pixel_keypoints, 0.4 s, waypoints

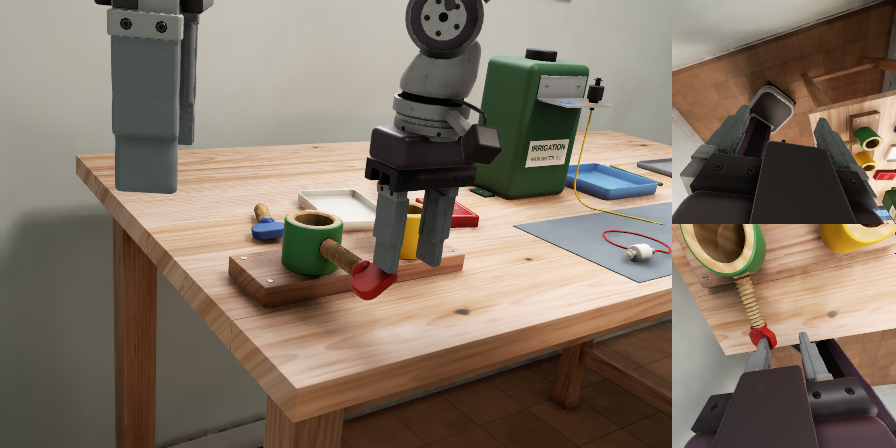R 71 29 659, -11 94 33, 84 -9 53, 43. L -98 -45 376, -10 94 33, -12 -34 93, 94. Camera 1172, 10 -94 -33

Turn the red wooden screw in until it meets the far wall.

R567357476524547480573536477 L327091503336347502309418503
